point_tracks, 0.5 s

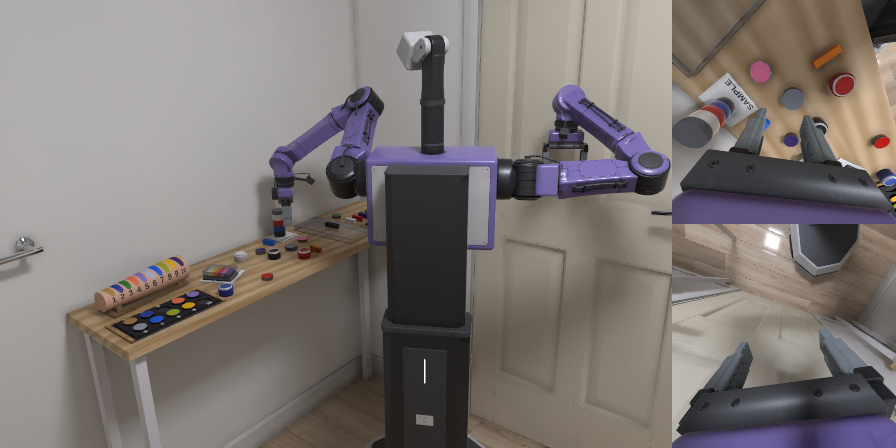R 683 -159 1801, 5 94 33, -97 -3 23, 94. L -166 -14 2051, 5 95 32, 5 32 -95, 48. Base. Camera 756, -5 -94 -33
0: (565.3, 130.6, 1.762)
1: (582.4, 170.4, 1.788)
2: (542.2, 170.0, 1.815)
10: (284.1, 185.1, 2.013)
11: (286.4, 222.1, 2.019)
12: (286.9, 215.8, 2.084)
base: (0.000, 0.000, 0.000)

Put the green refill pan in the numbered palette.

0: (565.2, 130.6, 1.762)
1: (582.3, 170.4, 1.788)
2: (542.1, 170.0, 1.815)
10: (306.6, 176.0, 2.133)
11: (308.9, 210.9, 2.141)
12: (308.6, 205.2, 2.205)
